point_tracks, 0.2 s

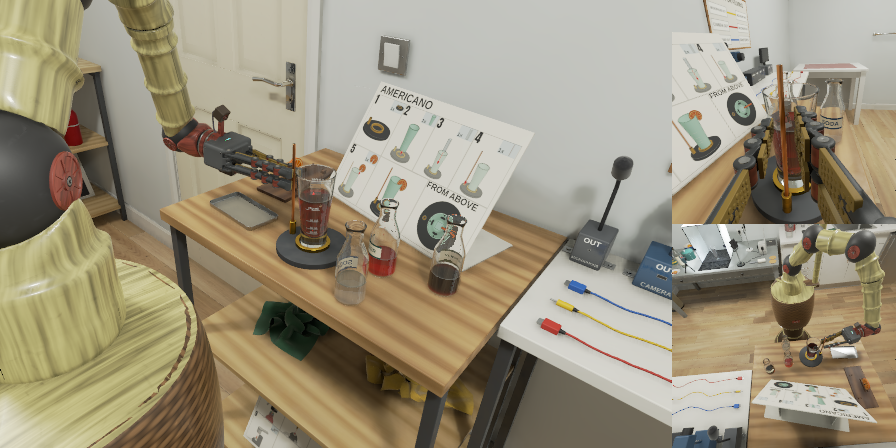R -96 -99 931, 87 36 -34, -47 42 -77, 24. Base. Camera 535, 6 -86 -50
0: (238.3, 154.5, 0.971)
1: (292.7, 169.4, 0.947)
2: (280.6, 176.9, 0.914)
base: (0.000, 0.000, 0.000)

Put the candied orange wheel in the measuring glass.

0: (238.3, 154.5, 0.971)
1: (293.2, 169.1, 0.949)
2: (280.1, 177.2, 0.912)
